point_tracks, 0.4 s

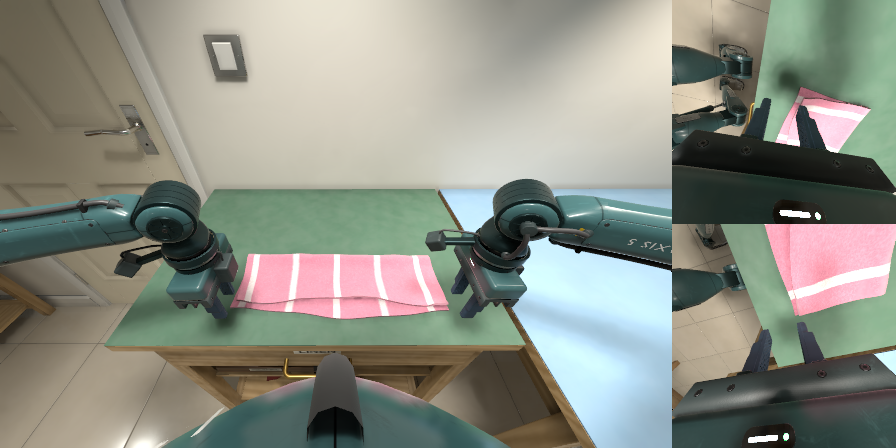R 233 139 428, 0 75 66, 3 -66 75, 37. L -206 140 428, 0 75 67, -5 -67 75, 36. Base. Head 0 41. Camera 594, 0 -75 -66
0: (491.2, 255.8, 0.349)
1: (468.4, 313.8, 0.407)
2: (456.5, 285.7, 0.450)
10: (197.2, 257.0, 0.348)
11: (227.2, 286.2, 0.449)
12: (217.5, 314.3, 0.407)
base: (0.000, 0.000, 0.000)
head: (-0.002, 0.721)

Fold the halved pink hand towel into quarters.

0: (482.0, 238.4, 0.376)
1: (458.9, 295.4, 0.433)
2: (453.8, 270.2, 0.477)
10: (224.9, 251.1, 0.352)
11: (246.3, 281.3, 0.453)
12: (244.4, 308.8, 0.411)
